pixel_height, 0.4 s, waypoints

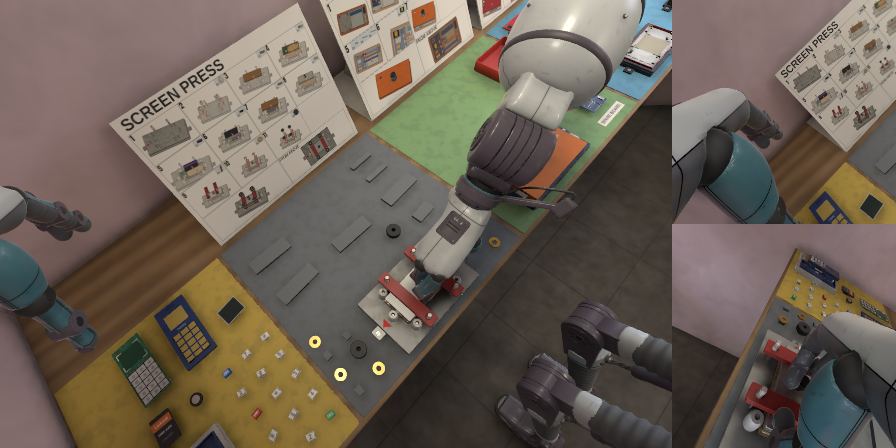R 124 600 210, 2 100 -4, -77 -1 -64, 12, tips 24 35 134, 26 81 135, 9 54 92. L -314 323 127, 0 100 0, 43 0 -90, 119, tips 21 14 152, 30 -130 154, 6 -130 154. Camera 648, -9 88 47, 99 10 0

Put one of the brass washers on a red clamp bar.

R432284071500515501500t500500500i500501500m500500500 L074275326t500500500i500500500m500500500
